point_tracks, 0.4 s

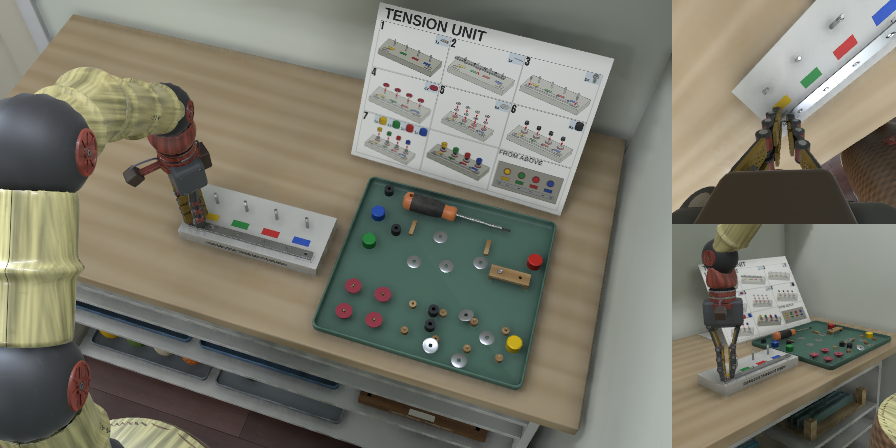R -253 -15 1351, 2 57 82, 51 70 -49, 7. Camera 1153, -3 -56 -83
0: (183.5, 173.6, 1.252)
1: (192.7, 209.3, 1.358)
2: (199.0, 219.8, 1.344)

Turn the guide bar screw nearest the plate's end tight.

0: (183.4, 176.1, 1.249)
1: (199.7, 209.4, 1.357)
2: (191.9, 224.3, 1.339)
